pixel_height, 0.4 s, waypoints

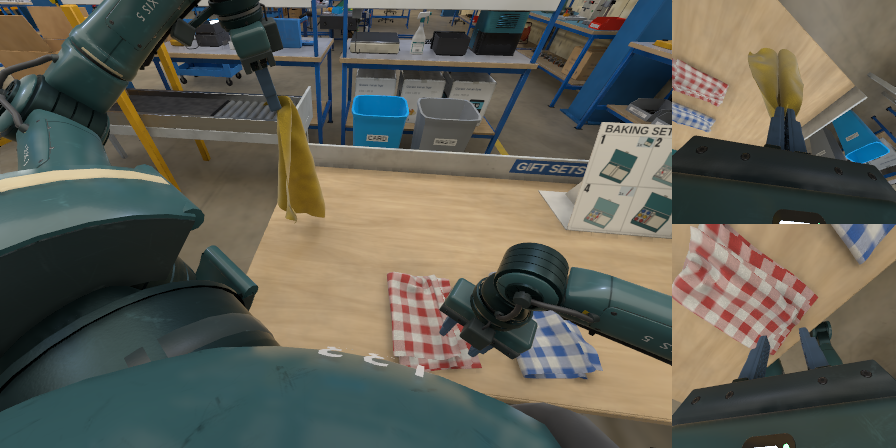R 219 458 164, -3 100 2, 76 4 -65, 42. L -115 172 481, 17 98 14, -33 -8 94, 3. Base. Head 41 46. Camera 552, 0 72 70, 100 0 0

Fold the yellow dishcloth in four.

R459337094500500500500 L267092403500507500497 B500500500
